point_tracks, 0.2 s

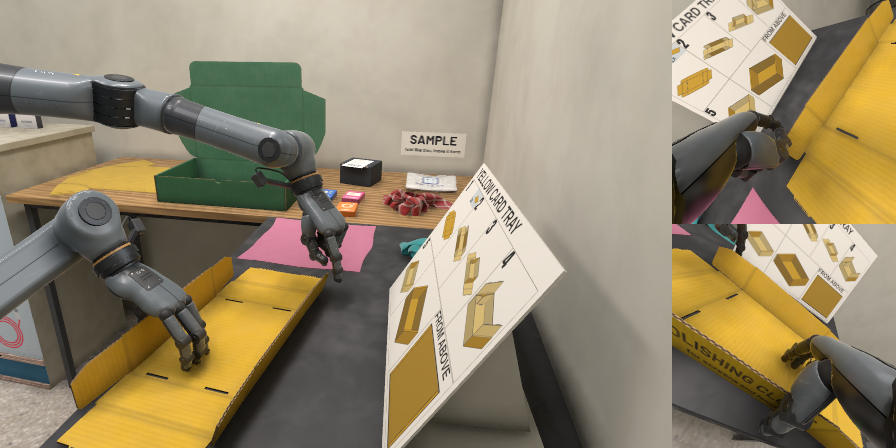R -258 184 705, -3 93 36, 95 14 -29, 87, tips 18 -3 124, 28 100 125, 6 101 124, -17 101 121. L -37 73 888, -12 90 42, -77 -36 53, 0, tips 36 -77 95, 30 -110 121, 6 -40 65, -13 -37 59. Base. Camera 444, 1 -93 -35
0: (160.4, 272.8, 0.662)
1: (140.5, 334.6, 0.721)
2: (198.5, 349.5, 0.690)
3: (0.018, -0.003, 0.124)
4: (0.028, 0.100, 0.125)
5: (0.006, 0.101, 0.124)
6: (-0.017, 0.101, 0.121)
10: (323.0, 203.9, 0.837)
11: (312.4, 258.1, 0.893)
12: (320.0, 262.2, 0.883)
13: (0.036, -0.077, 0.095)
14: (0.030, -0.110, 0.121)
15: (0.006, -0.040, 0.065)
16: (-0.013, -0.037, 0.059)
base: (0.000, 0.000, 0.000)

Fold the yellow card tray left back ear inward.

0: (162.3, 279.1, 0.663)
1: (140.5, 339.1, 0.722)
2: (197.1, 356.0, 0.692)
3: (0.017, -0.002, 0.124)
4: (0.029, 0.100, 0.125)
5: (0.006, 0.097, 0.127)
6: (-0.018, 0.100, 0.121)
10: (316.4, 206.2, 0.844)
11: (306.3, 259.8, 0.900)
12: (313.8, 263.9, 0.889)
13: (0.036, -0.078, 0.095)
15: (0.006, -0.041, 0.065)
